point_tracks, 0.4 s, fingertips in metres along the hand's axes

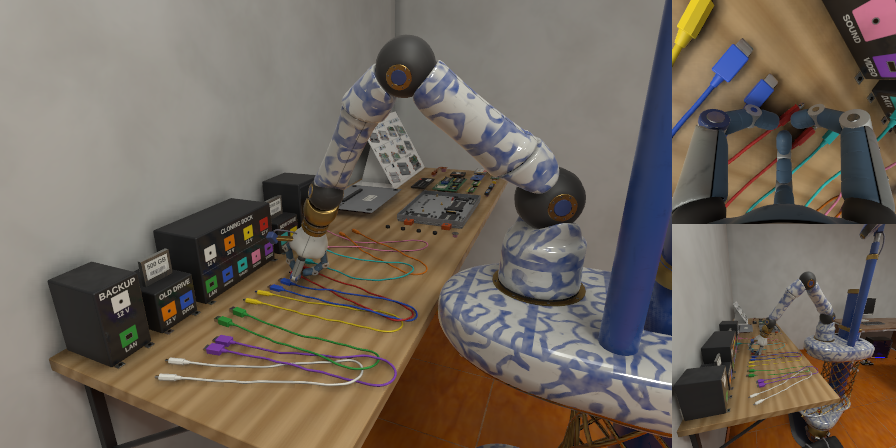R -92 124 1098, -28 76 59, 27 -52 81, 16, tips 0 -15 131, 14 9 132, -15 9 132. Base. Camera 494, -4 -94 -34
0: (309.7, 237.4, 1.027)
1: (294.9, 278.0, 1.083)
2: (299.9, 268.9, 1.113)
3 thumb: (0.000, -0.015, 0.131)
4 index: (0.014, 0.009, 0.132)
5 middle: (-0.015, 0.009, 0.132)
base: (0.000, 0.000, 0.000)

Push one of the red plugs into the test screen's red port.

0: (309.1, 239.4, 1.029)
1: (295.3, 278.6, 1.089)
2: (299.0, 271.8, 1.111)
3 thumb: (0.000, -0.011, 0.133)
4 index: (0.010, 0.006, 0.132)
5 middle: (-0.011, 0.007, 0.132)
